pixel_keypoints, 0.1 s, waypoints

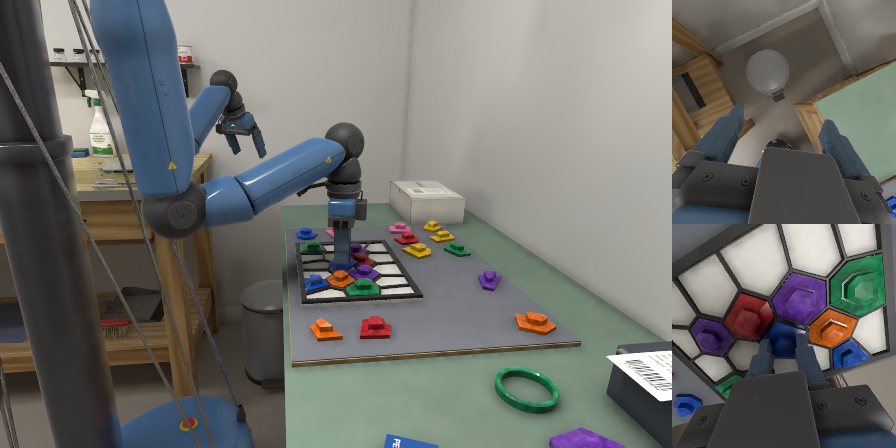R 13 62 860, -1 95 31, -12 31 -94, 30. L -274 -229 1340, 19 74 65, 87 18 -46, 94. Base. Camera 377, 1 -95 -31

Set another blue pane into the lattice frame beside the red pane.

R506459500506542484505548517 L400339500 B499500500
